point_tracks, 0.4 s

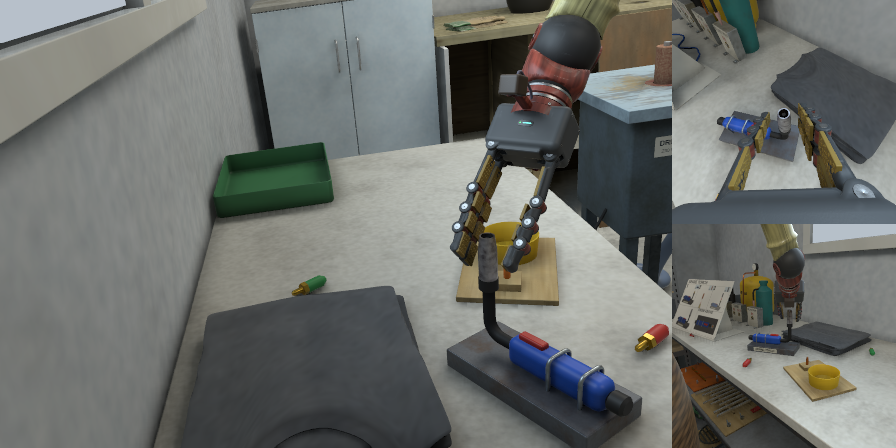R 175 27 713, -40 89 -24, -76 -17 63, 46. Camera 1264, -12 -91 -40
0: (522.9, 155.7, 0.742)
1: (516.1, 252.4, 0.693)
2: (462.9, 241.1, 0.734)

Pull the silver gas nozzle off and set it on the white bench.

0: (523.0, 155.6, 0.742)
1: (498.6, 248.6, 0.706)
2: (479.3, 244.5, 0.721)
